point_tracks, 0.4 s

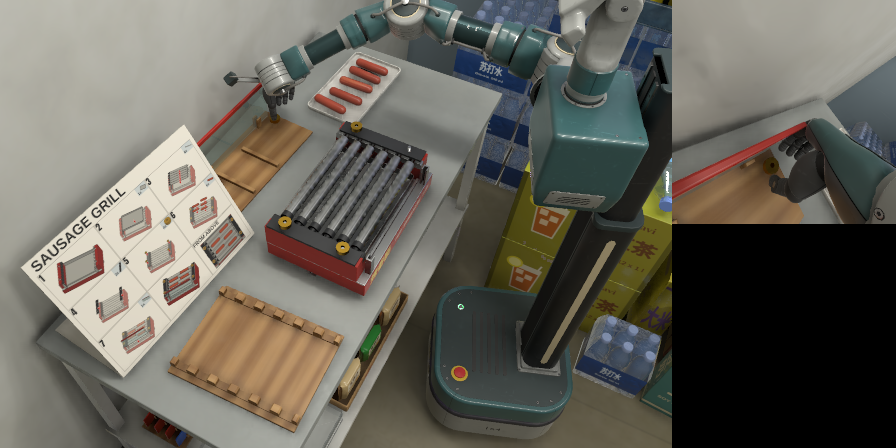R -158 -296 1671, -2 61 79, -3 -79 61, 38, tips 15 21 124, 21 73 125, 4 73 125, -12 74 122, -28 75 109. Base. Camera 1196, 1 -61 -79
0: (270.2, 70.2, 1.575)
1: (272.8, 115.1, 1.653)
2: (273.5, 99.8, 1.688)
3: (0.015, 0.021, 0.124)
4: (0.021, 0.073, 0.125)
5: (0.004, 0.073, 0.125)
6: (-0.012, 0.074, 0.122)
7: (-0.028, 0.075, 0.109)
base: (0.000, 0.000, 0.000)

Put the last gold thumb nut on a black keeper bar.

0: (269.7, 77.8, 1.596)
1: (272.4, 121.8, 1.674)
2: (273.0, 106.7, 1.709)
3: (0.015, 0.020, 0.124)
5: (0.004, 0.073, 0.124)
